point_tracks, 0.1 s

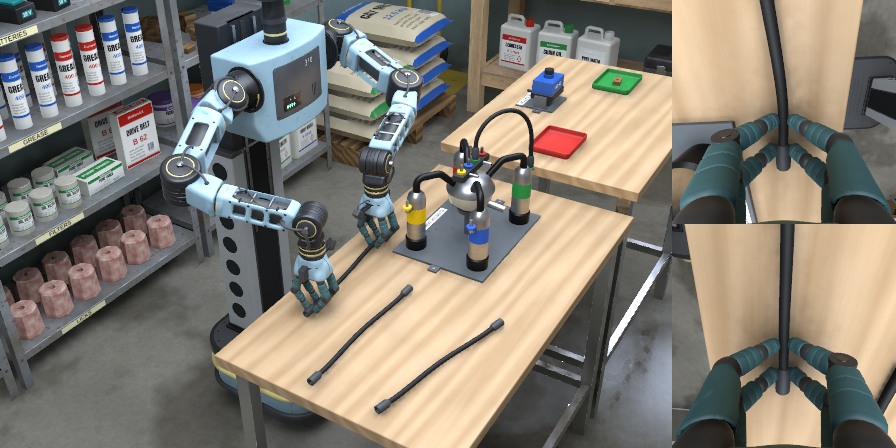R -45 178 1889, 4 84 54, 87 23 -43, 6, tips 18 -11 131, 19 11 131, -19 12 131, -19 -14 130. L 106 36 2099, 5 84 54, -78 -30 54, 7, tips 18 11 131, 19 -12 132, -19 -14 131, -19 12 130. Base. Camera 1179, -5 -84 -54
0: (312.1, 258.0, 1.825)
1: (310.2, 299.2, 1.895)
2: (320.2, 302.3, 1.884)
3: (0.018, -0.011, 0.131)
4: (0.019, 0.011, 0.131)
5: (-0.019, 0.012, 0.131)
6: (-0.019, -0.014, 0.130)
10: (375.5, 196.6, 2.034)
11: (372.4, 235.4, 2.106)
12: (380.8, 238.7, 2.091)
13: (0.018, 0.011, 0.131)
14: (0.019, -0.012, 0.132)
15: (-0.019, -0.014, 0.131)
16: (-0.019, 0.012, 0.130)
base: (0.000, 0.000, 0.000)

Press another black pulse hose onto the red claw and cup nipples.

0: (312.2, 258.5, 1.826)
1: (311.5, 300.1, 1.895)
2: (319.0, 302.5, 1.886)
3: (0.019, 0.031, 0.095)
4: (0.019, -0.040, 0.072)
5: (-0.019, -0.039, 0.074)
6: (-0.019, 0.037, 0.076)
10: (375.6, 197.0, 2.035)
11: (373.4, 236.2, 2.105)
12: (379.7, 238.7, 2.094)
13: (0.019, -0.030, 0.096)
14: (0.019, 0.040, 0.072)
15: (-0.019, 0.037, 0.076)
16: (-0.019, -0.037, 0.076)
